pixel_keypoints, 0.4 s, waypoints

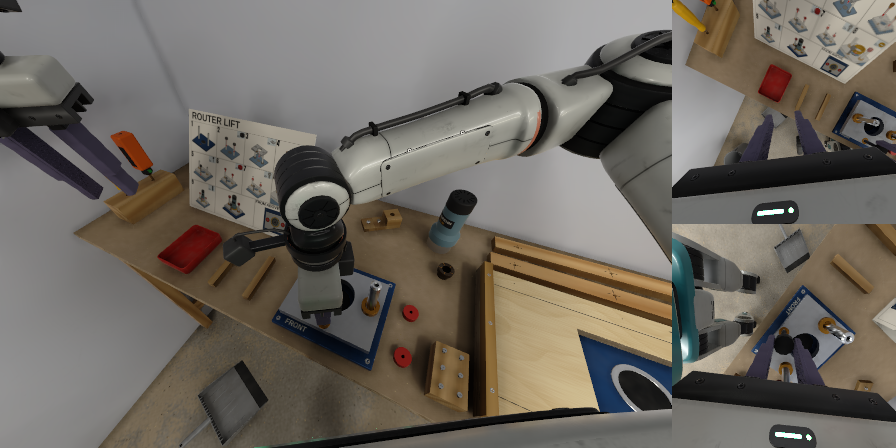R -24 144 395, 0 68 73, -11 -73 68, 34. L -350 -57 346, -4 52 85, 98 -14 13, 40. Base. Head -6 47. Camera 514, 0 -68 -73

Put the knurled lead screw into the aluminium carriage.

R482565509480637519492605494 L185335501 B500500500
